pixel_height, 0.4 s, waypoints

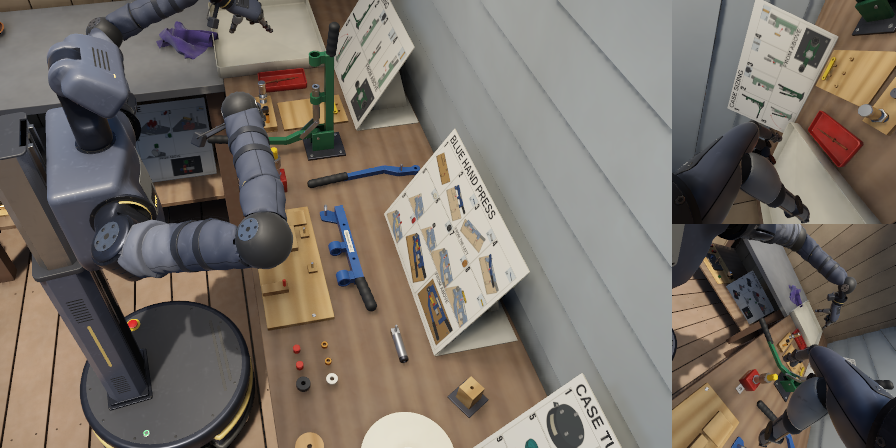R -180 929 1053, 29 95 14, -42 0 91, 96, tips 15 -12 123, 24 106 124, 6 106 126, -10 40 66, -21 39 59. L -243 979 1622, -2 90 45, -100 0 -5, 70, tips 15 12 123, 16 -102 125, 6 -43 75, -10 -40 66, -22 -39 59. Base. Camera 1172, 1 75 66, 100 -1 0

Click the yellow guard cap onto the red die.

R253144243499500500500t500500501i500499500m500500500r500500500l500500499 L251029193500500500501t501501500i500497499m500500500r500500500l501500499 B500500500
